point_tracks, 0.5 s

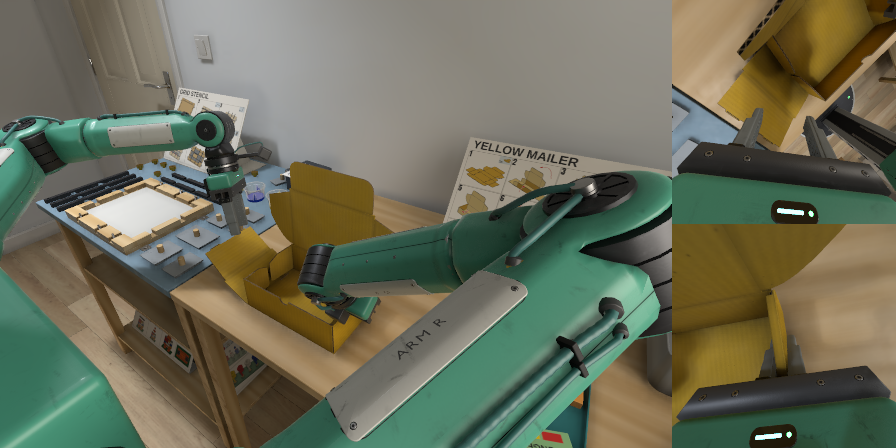R 50 178 728, 33 49 81, 81 29 -50, 9. L -215 2 797, 17 94 30, 0 31 -95, 56. Base. Camera 562, -2 -85 -53
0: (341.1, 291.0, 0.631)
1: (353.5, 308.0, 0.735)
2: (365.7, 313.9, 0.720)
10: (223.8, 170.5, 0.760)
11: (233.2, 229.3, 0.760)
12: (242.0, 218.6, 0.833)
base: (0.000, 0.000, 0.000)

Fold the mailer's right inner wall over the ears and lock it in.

0: (340.4, 293.9, 0.635)
1: (355.3, 310.4, 0.737)
2: (363.7, 314.5, 0.727)
10: (186.8, 182.3, 0.854)
11: (218.2, 223.0, 0.840)
12: (207.6, 229.5, 0.899)
